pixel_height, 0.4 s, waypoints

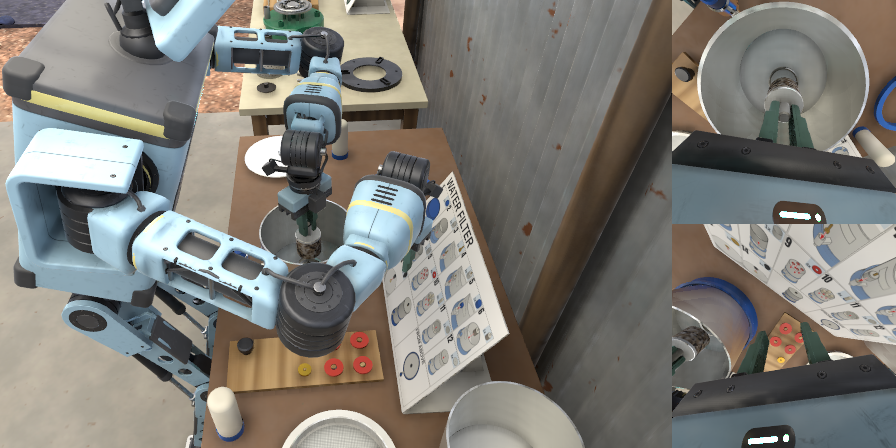R 109 744 673, -1 100 0, 78 1 -62, 45. L -69 776 795, 0 100 1, 68 -1 73, 15. Base. Camera 962, -1 69 72, 100 1 0

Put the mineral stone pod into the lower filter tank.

R394257218 L307230175500500500485
